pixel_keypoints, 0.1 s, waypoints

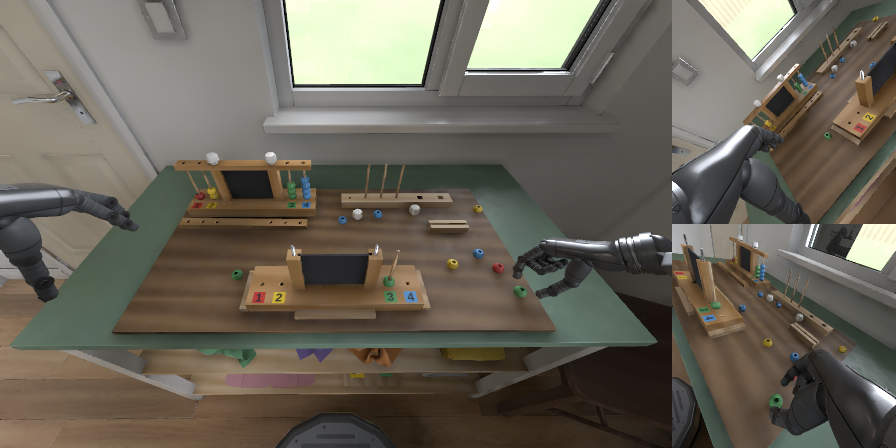R 393 118 485, -31 77 55, -50 -63 60, 19, tips 15 23 125, 15 71 125, 6 43 74, -10 40 66, -21 39 60. L -333 41 327, 0 69 72, -26 70 -67, 96, tips 15 12 123, 21 -106 124, 4 -106 125, -13 -107 122, -28 -104 102. Base. Head 0 37. Camera 487, 0 -69 -72

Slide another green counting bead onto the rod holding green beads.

R735530532697605525677579530t500499500i500499500m500500500r500500500l500500500 L169436499212599499292499500 B500500500 E498501
